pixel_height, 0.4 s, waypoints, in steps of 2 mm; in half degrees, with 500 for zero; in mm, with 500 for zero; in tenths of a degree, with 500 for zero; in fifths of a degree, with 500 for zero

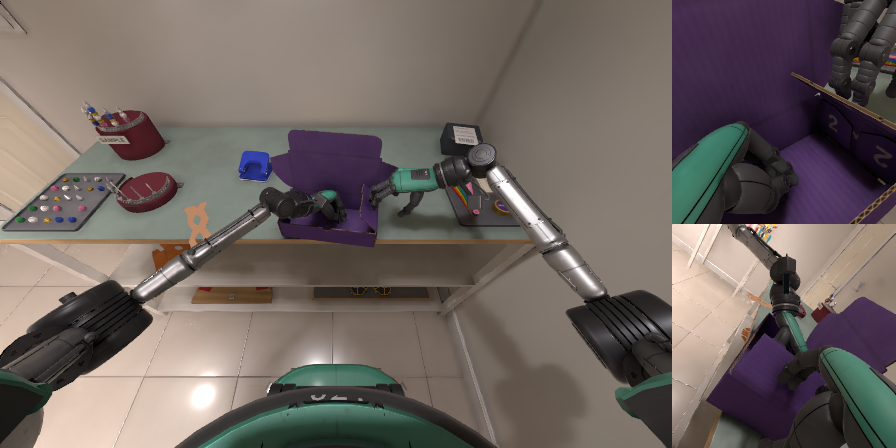R 134 434 386, -32 95 5, -94 -32 13, 62, tips 15 8 124, 24 84 125, 6 86 125, -10 40 66, -21 39 60. L 16 507 409, 48 87 -9, -37 11 -92, 0, tips 14 -52 121, 22 -50 125, 5 -40 117, -10 -43 55, -22 -42 51. Base. Head 0 46. Camera 1303, 0 79 61, 100 0 0

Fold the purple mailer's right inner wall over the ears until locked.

R373210426499500493484t500508500i500491500m500491500r499500500l500500500 L340222391498500500500t503482488i499514494m499502502r499500500l500499500 B500500500 E500500
